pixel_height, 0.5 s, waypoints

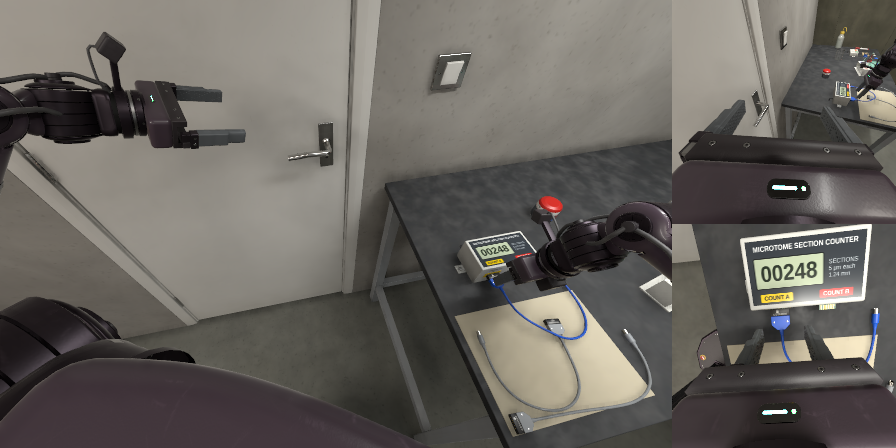R 401 585 314, -6 97 25, 98 0 21, 58. L -191 266 457, 80 31 51, 50 12 -86, 110. Base. Camera 668, 0 78 63, 100 0 0

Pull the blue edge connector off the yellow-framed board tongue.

R496282033501500500500 L224114401500500500500 B500500500
